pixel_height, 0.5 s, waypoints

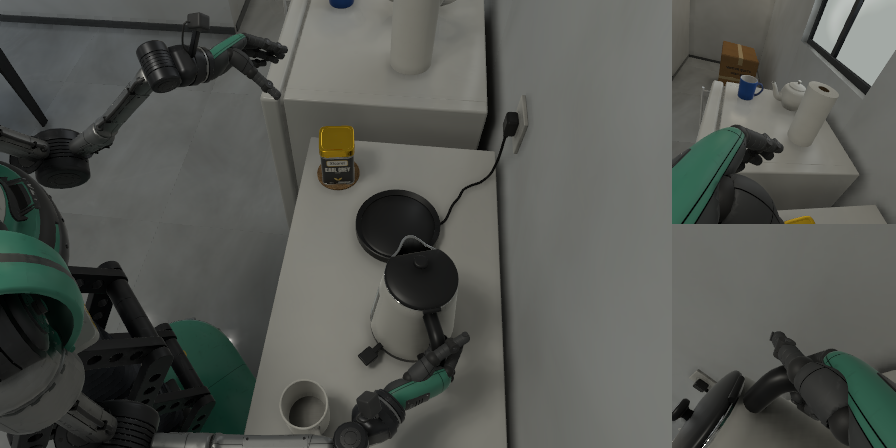R 120 782 307, 12 12 99, 99 1 -12, 0, tips 65 95 80, 22 56 85, 5 50 77, -12 51 80, -31 63 87. L -132 621 749, 82 57 -2, -3 1 -100, 96, tips 15 13 123, 21 -106 124, 4 -106 125, -13 -107 122, -27 -101 104. Camera 927, -3 84 55, 100 4 0

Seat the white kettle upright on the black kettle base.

R433319170505513499500t499501499i500496493m500498494r500498495l501495496 L277070306t500500500i500500500m500500500r500500500l500496498
